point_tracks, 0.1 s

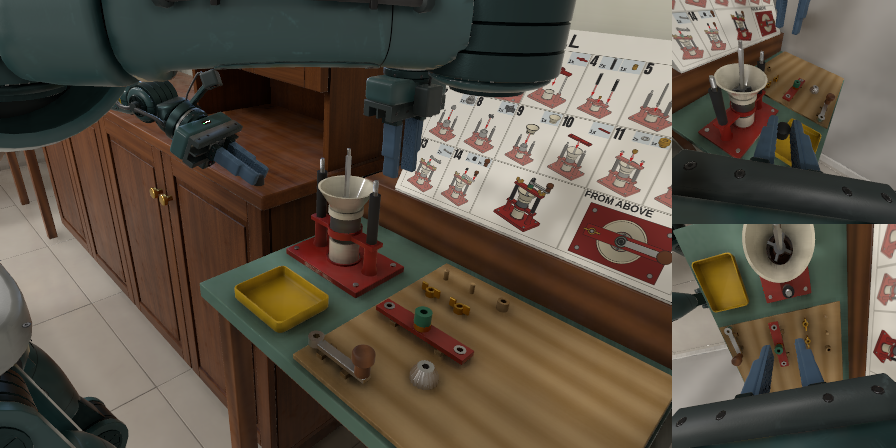R 89 -82 669, -3 89 46, 73 -30 62, 28. L -126 -80 752, 81 58 -12, -42 41 -81, 17. Base. Camera 466, 3 -88 -47
0: (407.5, 74.6, 0.614)
1: (387.6, 167.8, 0.654)
2: (410.1, 160.1, 0.684)
10: (194.8, 129.2, 0.767)
11: (247.5, 175.8, 0.737)
12: (260.6, 168.2, 0.767)
base: (0.000, 0.000, 0.000)

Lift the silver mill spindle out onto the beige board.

0: (383.8, 56.7, 0.645)
1: (366.2, 146.6, 0.685)
2: (388.6, 140.2, 0.715)
10: (194.8, 129.3, 0.768)
11: (250.5, 174.0, 0.744)
12: (257.7, 169.9, 0.761)
